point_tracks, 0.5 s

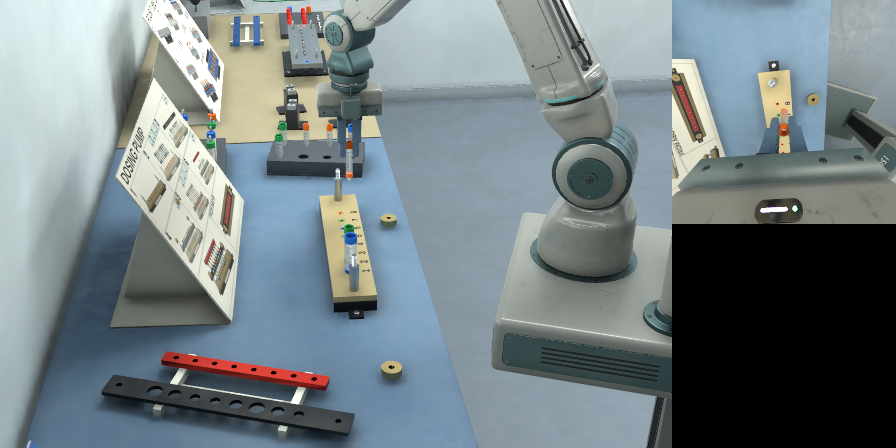R 24 -135 1683, 1 87 49, 100 -4 6, 12. Base. Camera 844, -1 -88 -48
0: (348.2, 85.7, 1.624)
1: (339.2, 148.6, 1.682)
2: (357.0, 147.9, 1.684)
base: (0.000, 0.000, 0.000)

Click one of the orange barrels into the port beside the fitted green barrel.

0: (346.8, 118.5, 1.517)
1: (341.0, 184.4, 1.575)
2: (352.9, 183.9, 1.576)
